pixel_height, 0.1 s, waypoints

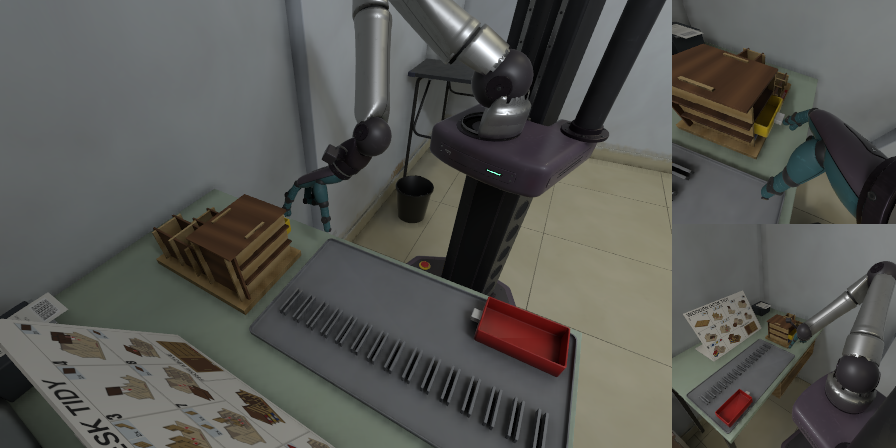R -91 482 574, -21 91 -36, -85 1 53, 96, tips 15 -11 123, 24 105 125, 6 105 126, -10 40 66, -22 39 60. Base. Camera 558, -3 66 75, 100 5 0

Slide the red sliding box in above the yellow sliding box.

R301222077500500501500t500500500i500500500m500500500r500500500l500500500 B500501500
